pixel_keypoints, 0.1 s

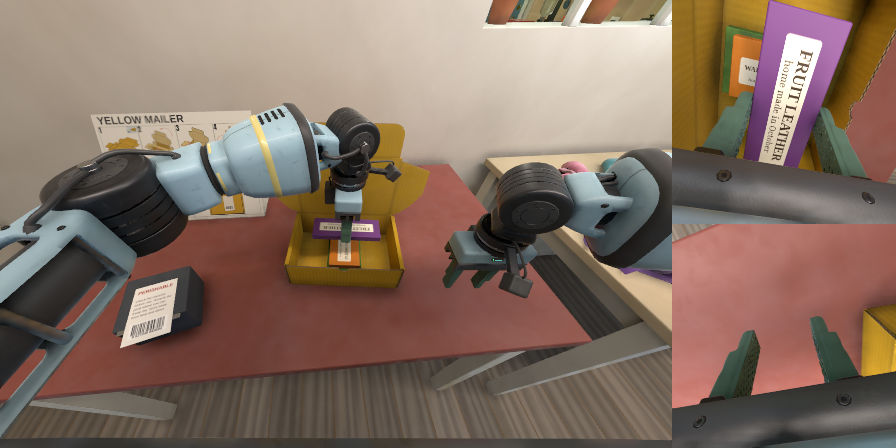R 247 111 437, -1 69 72, -100 -1 0, 46. L 23 6 505, -1 70 72, -4 72 -70, 54. Base. Head 0 46. Camera 493, 0 -69 -72

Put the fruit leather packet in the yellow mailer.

R656525500 L511438505508520509509488500 B500500500 E499500
